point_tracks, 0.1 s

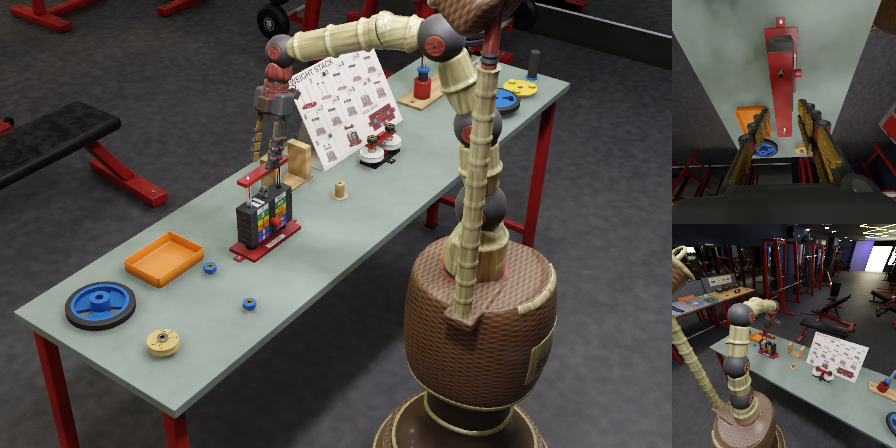R -185 -171 2361, -19 92 34, 81 34 -48, 46. Base. Camera 1463, 1 -82 -57
0: (270.8, 111.6, 2.320)
1: (253.3, 152.6, 2.377)
2: (272.9, 160.5, 2.345)
base: (0.000, 0.000, 0.000)

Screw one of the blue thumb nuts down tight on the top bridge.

0: (270.8, 115.3, 2.265)
1: (249.9, 153.4, 2.332)
2: (272.5, 164.7, 2.303)
